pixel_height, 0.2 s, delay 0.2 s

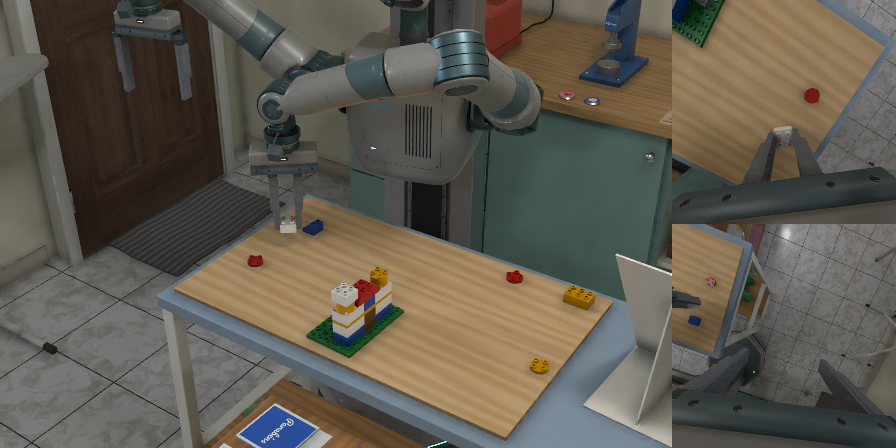R -393 739 1779, 0 100 0, -91 0 41, 128. L -124 946 1575, 0 100 0, -100 0 -4, 30. Base. Camera 1009, -2 52 86, 100 3 0

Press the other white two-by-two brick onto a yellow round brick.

R157088270500500500500 L312219111500528500488 B500500500
